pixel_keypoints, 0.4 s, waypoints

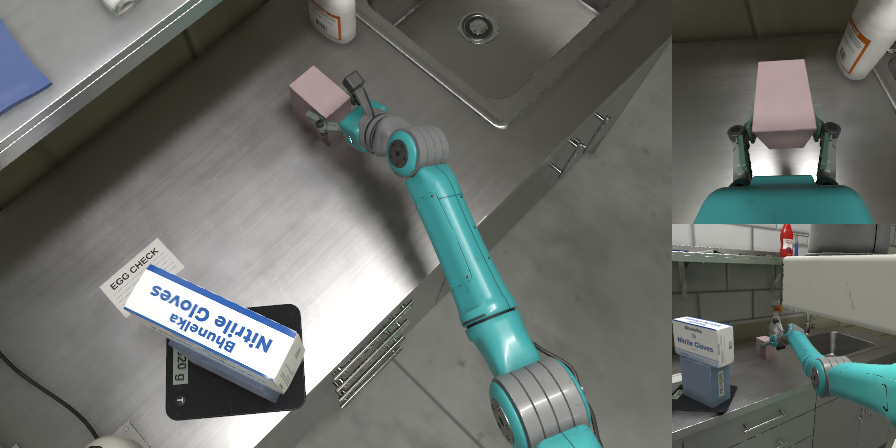R -14 -205 1162, -58 -41 70, 73 -64 23, 59. Camera 1985, -4 -37 -93

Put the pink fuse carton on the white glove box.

R534355479476342481505305480
